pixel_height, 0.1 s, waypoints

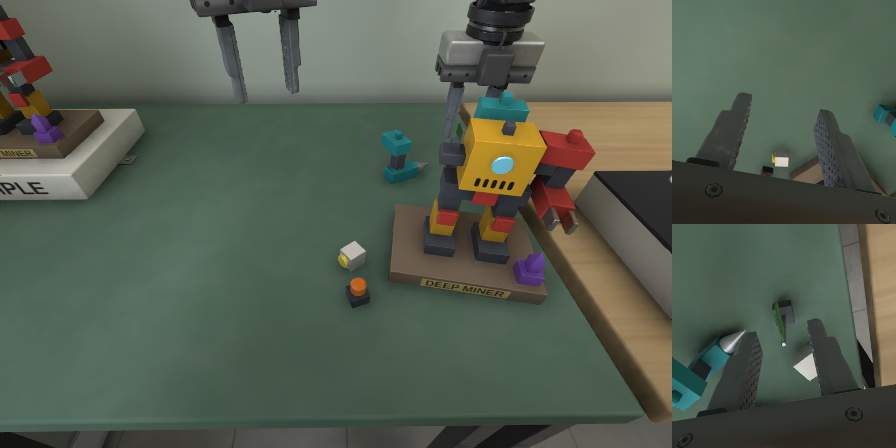R 189 229 432, 0 100 0, 100 0 -5, 36. L -78 140 364, 0 100 0, 90 0 43, 49. Base. Head 8 45. Camera 297, 0 70 71, 100 0 0

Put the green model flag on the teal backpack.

R458142043 L266083158500500500500 B500500501 E499497
